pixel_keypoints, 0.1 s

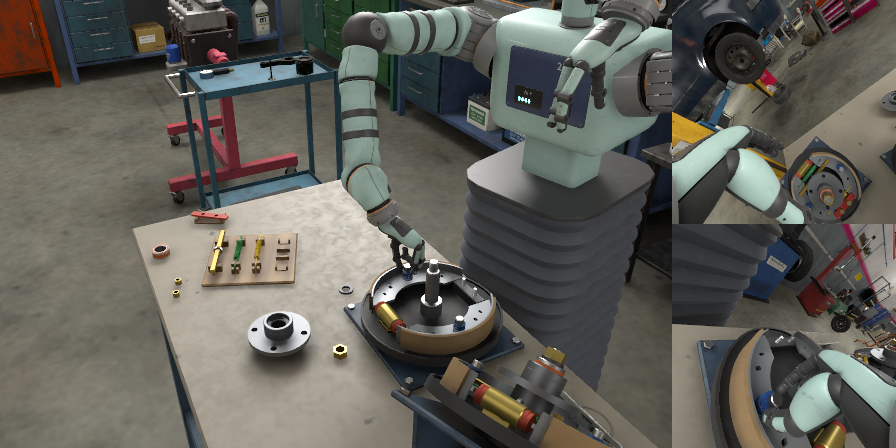R 145 88 1248, 2 84 54, 82 30 -49, 12, tips 13 23 104, 13 57 105, 6 38 54. L 311 -145 783, 3 86 51, 77 -35 53, 81, tips 13 10 103, 18 -89 104, 3 -90 105. Base. Camera 814, -3 -86 -51

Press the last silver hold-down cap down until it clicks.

R572485498562555499577564497t500500500i500500500m500499504 L757186500761317500717346500 B500500500
